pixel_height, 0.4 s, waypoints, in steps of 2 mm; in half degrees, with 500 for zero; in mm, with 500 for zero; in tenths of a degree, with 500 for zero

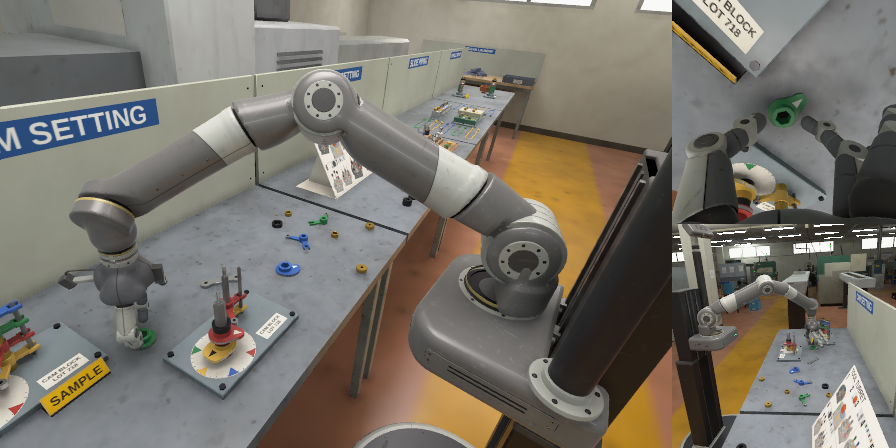R -354 589 544, -1 100 3, -25 -3 97, 47, tips 0 -36 176, 30 124 157, 0 34 178, -30 124 157. Base. Camera 1482, 4 50 87, 100 -9 0

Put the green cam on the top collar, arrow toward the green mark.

R140331439500500500471t500511500i500499500m500490499r500500501
